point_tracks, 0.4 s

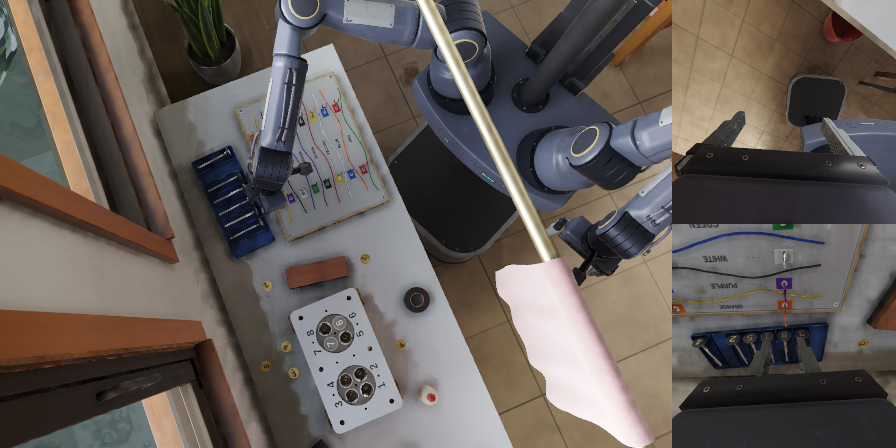R -176 -56 1317, -22 28 93, 44 88 -17, 35. L 494 58 1161, 0 18 98, -72 -68 13, 110. Base. Camera 1365, 0 -19 -98
0: (266.4, 181.9, 1.205)
1: (256.6, 189.6, 1.321)
2: (266.2, 209.9, 1.312)
10: (596.0, 241.8, 1.043)
11: (545.7, 229.4, 1.169)
12: (593.6, 271.7, 1.153)
base: (0.000, 0.000, 0.000)

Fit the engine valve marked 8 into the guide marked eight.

0: (266.0, 188.0, 1.252)
1: (256.5, 194.9, 1.369)
2: (265.7, 214.6, 1.360)
10: (596.0, 241.7, 1.043)
11: (545.7, 229.4, 1.169)
12: (593.6, 271.7, 1.153)
